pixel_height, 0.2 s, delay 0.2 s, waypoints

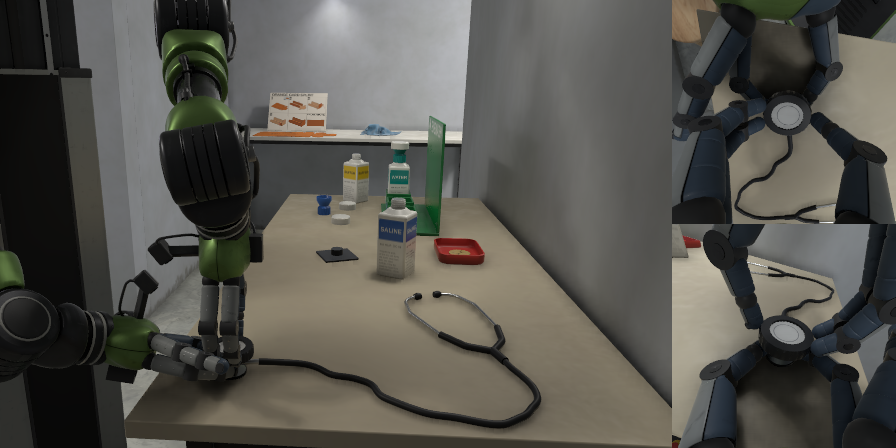R -126 325 597, 96 25 13, 20 -28 -94, 60, tips 0 -19 145, 12 104 128, -12 13 143. L -123 301 594, 0 100 -1, 2 1 100, 49, tips 0 38 145, 12 -28 147, -12 -28 146. Base. Camera 344, 0 25 97, 100 -1 0

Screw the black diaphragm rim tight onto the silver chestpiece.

R228357019500500501485t500518492i500500500m500478489 L227341042501621499482t500486498i500509498m500511498 B500500500
